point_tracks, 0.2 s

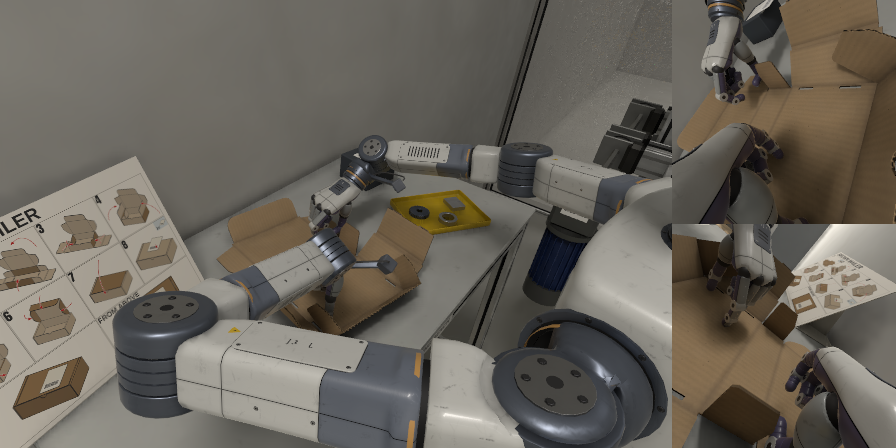R -25 29 1078, -27 85 45, -71 13 -69, 17, tips 17 24 107, 17 70 108, 6 44 75, -10 40 66, -22 39 59. L -14 152 931, -6 82 57, 3 58 -82, 48, tips 14 -3 123, 15 -89 124, 6 -44 74, -10 -40 66, -22 -39 59. Base. Camera 675, 7 -82 -57
0: (338.2, 189.7, 1.025)
1: (329.9, 234.5, 1.091)
2: (318.1, 237.0, 1.065)
3: (0.017, 0.024, 0.107)
4: (0.017, 0.070, 0.108)
5: (0.006, 0.044, 0.075)
6: (-0.010, 0.040, 0.066)
7: (-0.022, 0.039, 0.059)
10: (331.5, 252.0, 0.863)
11: (328.0, 311.5, 0.904)
12: (327.6, 287.3, 0.959)
13: (0.014, -0.003, 0.123)
14: (0.015, -0.089, 0.124)
15: (0.006, -0.044, 0.074)
16: (-0.010, -0.040, 0.066)
17: (-0.022, -0.039, 0.059)
base: (0.000, 0.000, 0.000)

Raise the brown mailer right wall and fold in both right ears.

0: (349.0, 190.6, 0.996)
1: (335.7, 232.1, 1.073)
2: (323.7, 234.7, 1.047)
3: (0.018, 0.024, 0.107)
6: (-0.010, 0.040, 0.067)
7: (-0.021, 0.039, 0.059)
10: (329.8, 260.3, 0.872)
11: (326.3, 315.9, 0.920)
12: (326.1, 297.0, 0.963)
13: (0.014, -0.016, 0.123)
14: (0.016, -0.085, 0.125)
15: (0.006, -0.043, 0.074)
17: (-0.021, -0.039, 0.060)
